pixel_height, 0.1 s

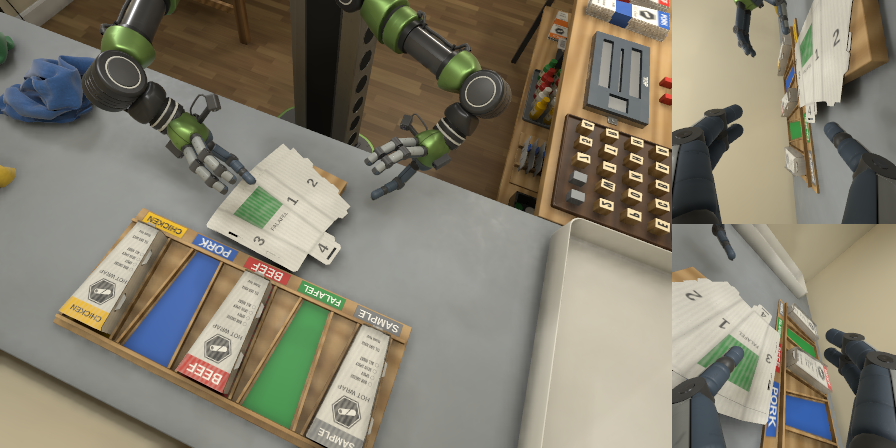R -137 551 355, 74 28 -61, -19 -79 -59, 90, tips 0 -54 146, 12 53 147, -12 53 147. L 117 557 371, -85 19 -50, 19 98 5, 90, tips 0 54 146, 12 -53 147, -12 -53 147. Base. Camera 676, 6 89 44, 100 -7 0

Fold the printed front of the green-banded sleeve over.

R242187107501503501501t500500500i500499499m500500499 L368187105506501500499t500500500i500500499m500500499 B500500500
